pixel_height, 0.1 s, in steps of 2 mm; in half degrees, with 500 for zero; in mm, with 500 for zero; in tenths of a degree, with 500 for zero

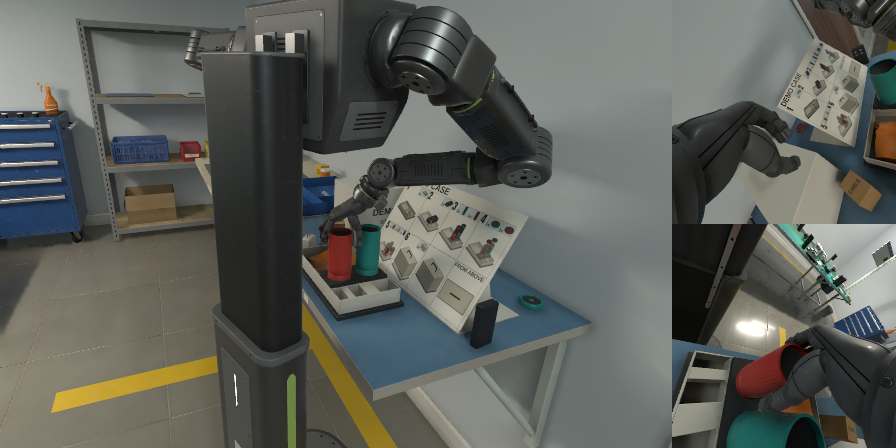R 28 402 930, 2 100 6, -99 2 12, 77, tips 13 -3 104, 18 91 103, 3 82 105, -11 81 102, -23 79 90. L 19 235 1256, 19 98 -6, -94 20 27, 27, tips 13 -19 104, 20 -59 106, 5 -59 105, -8 -34 55, -18 -33 50. Base. Camera 1357, 1 36 93, 100 -3 0

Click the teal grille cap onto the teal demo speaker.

R341237482500500500499t500500500i500498500m500500500r500500500l499503498 L339148561500500500501t500500500i500500500m500500500r500500500l500500499 B500500500
